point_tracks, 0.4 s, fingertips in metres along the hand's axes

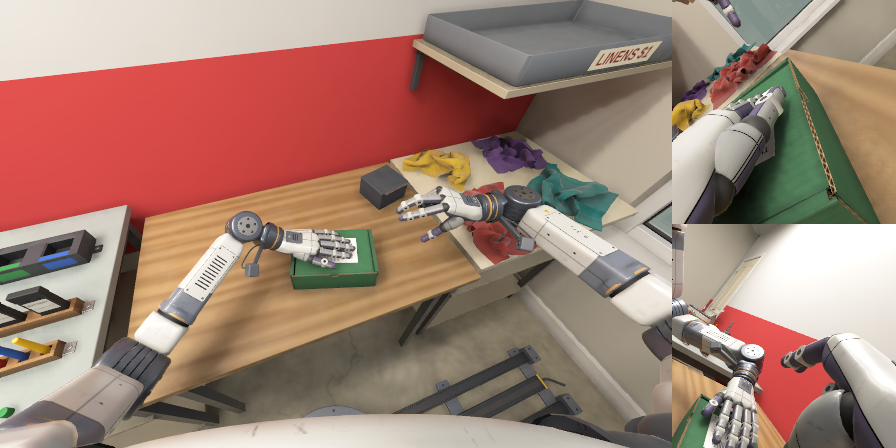R 176 5 575, -79 43 44, -61 -49 -62, 96, tips 15 -12 123, 23 102 126, 7 106 125, -10 40 66, -21 39 59. L -53 112 703, 29 60 74, -95 25 16, 31, tips 56 -104 75, 26 -143 98, 4 -155 100, -18 -146 96, -40 -123 85. Base. Camera 1380, 0 -65 -76
0: (468.8, 200.1, 0.522)
1: (424.3, 237.1, 0.611)
2: (402.2, 211.7, 0.539)
3 thumb: (0.015, -0.012, 0.123)
4 index: (0.023, 0.102, 0.126)
5 middle: (0.007, 0.106, 0.125)
6 ring: (-0.010, 0.040, 0.066)
7 little: (-0.021, 0.039, 0.059)
10: (298.3, 239.5, 0.614)
11: (307.0, 266.1, 0.707)
12: (324.4, 261.9, 0.699)
13 thumb: (0.056, -0.104, 0.075)
14 index: (0.026, -0.143, 0.098)
15 middle: (0.004, -0.155, 0.100)
16 ring: (-0.018, -0.146, 0.096)
17 little: (-0.040, -0.123, 0.085)
base: (0.000, 0.000, 0.000)

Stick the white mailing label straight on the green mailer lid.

0: (468.9, 200.2, 0.524)
1: (424.5, 237.1, 0.612)
2: (402.5, 211.7, 0.541)
3 thumb: (0.015, -0.013, 0.123)
4 index: (0.024, 0.106, 0.124)
5 middle: (0.006, 0.106, 0.125)
10: (295.7, 235.0, 0.601)
11: (304.4, 263.0, 0.693)
12: (321.6, 259.0, 0.686)
13 thumb: (0.056, -0.103, 0.075)
14 index: (0.027, -0.144, 0.096)
15 middle: (0.005, -0.153, 0.102)
16 ring: (-0.018, -0.145, 0.098)
